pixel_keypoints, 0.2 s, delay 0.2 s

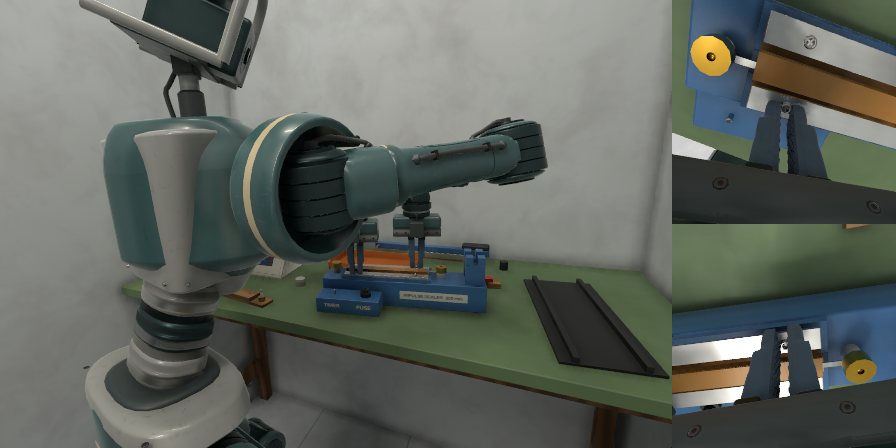R 200 96 854, 6 97 23, 98 -1 -20, 8. L 49 109 834, 6 97 23, 98 -1 -20, 8. Base. Camera 391, -6 -97 -23

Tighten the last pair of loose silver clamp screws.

R581486495578555503584558488 L515494504519566496515563511 B500500500
